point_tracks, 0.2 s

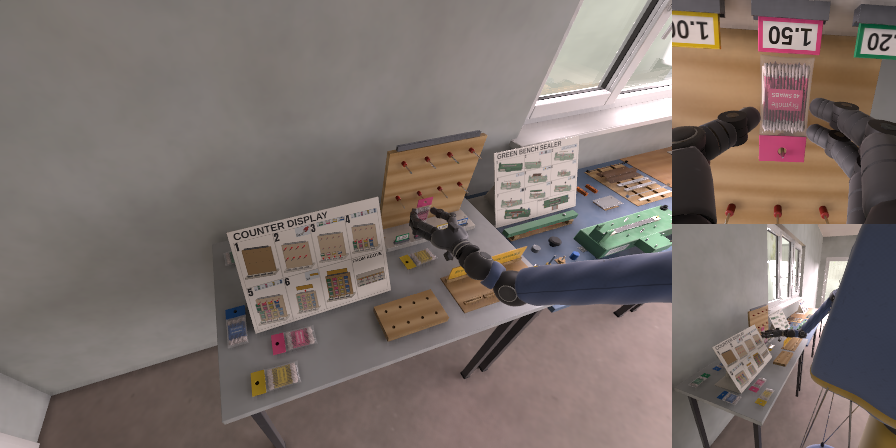R 302 -33 1018, -32 -56 77, -95 23 -23, 50, tips 0 -37 176, 15 36 178, -15 36 178. Base. Camera 1595, -1 -71 -70
0: (446.0, 234.0, 0.926)
1: (433.5, 210.9, 1.026)
2: (415.3, 215.5, 1.010)
3: (0.000, -0.037, 0.176)
4: (0.015, 0.036, 0.178)
5: (-0.015, 0.036, 0.178)
base: (0.000, 0.000, 0.000)

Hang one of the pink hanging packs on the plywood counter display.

0: (446.0, 234.0, 0.926)
1: (433.9, 210.9, 1.027)
2: (414.8, 215.6, 1.009)
3: (0.000, -0.039, 0.176)
4: (0.015, 0.039, 0.178)
5: (-0.015, 0.039, 0.178)
